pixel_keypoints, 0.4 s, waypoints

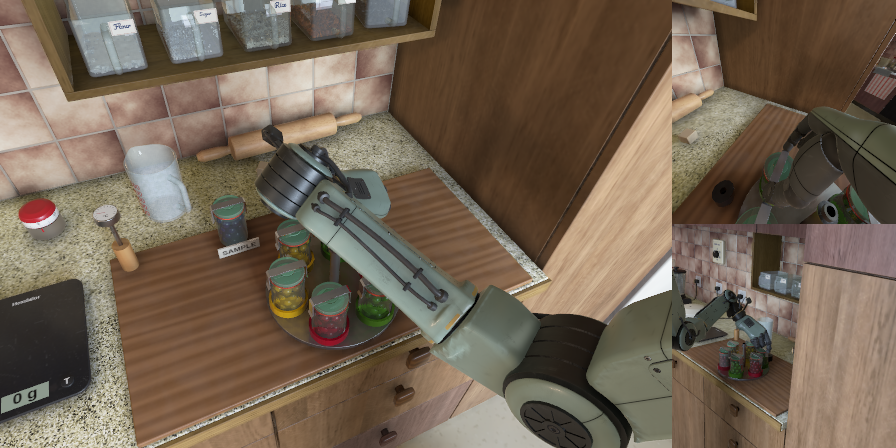R 10 -19 752, -20 36 91, 91 -28 31, 41, tips 23 14 149, 19 95 149, 8 54 76, -13 51 67. Base. Camera 654, 4 -69 -73

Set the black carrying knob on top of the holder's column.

R523425483488482484522466487t498497500i500504500m500500507r500499506 B500500500
